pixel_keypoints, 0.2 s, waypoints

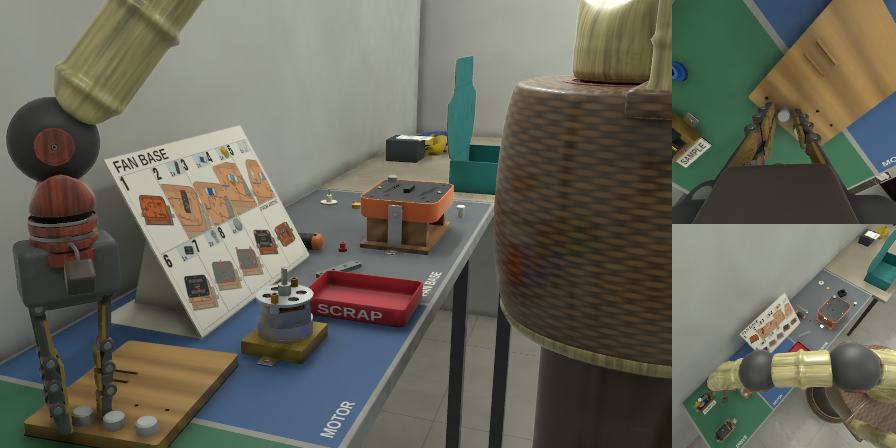R -269 188 718, 0 96 26, 85 -14 51, 30. Base. Camera 414, 0 -96 -27

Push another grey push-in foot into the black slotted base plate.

R236604499229769506264756495 B500499500
